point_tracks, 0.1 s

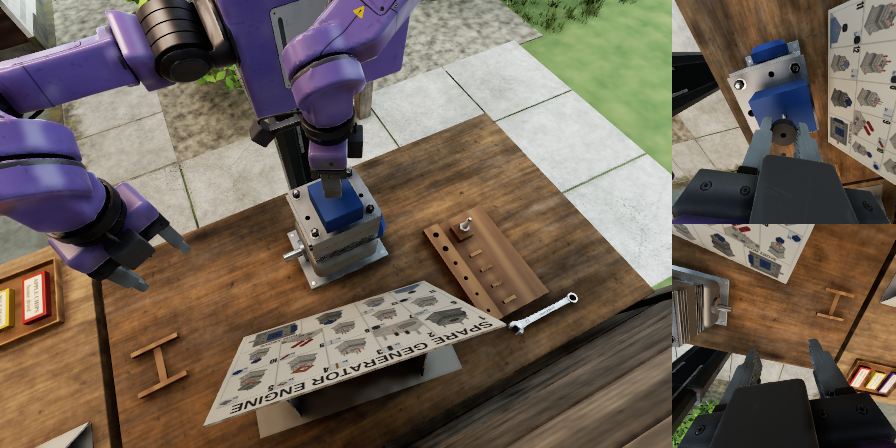R -244 52 449, 4 46 89, -65 69 -33, 60. L -5 -70 541, 4 46 89, -4 89 -46, 30. Base. Camera 1539, -4 -46 -89
0: (97.5, 220.0, 0.343)
1: (180.6, 240.1, 0.462)
2: (132.4, 282.7, 0.436)
10: (327.6, 128.6, 0.435)
11: (331.3, 193.2, 0.530)
12: (332.6, 168.2, 0.553)
base: (0.000, 0.000, 0.000)

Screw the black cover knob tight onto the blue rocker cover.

0: (98.1, 220.1, 0.342)
1: (181.1, 240.1, 0.462)
2: (132.9, 282.8, 0.436)
10: (329.3, 133.7, 0.444)
11: (332.7, 194.7, 0.541)
12: (333.8, 172.9, 0.561)
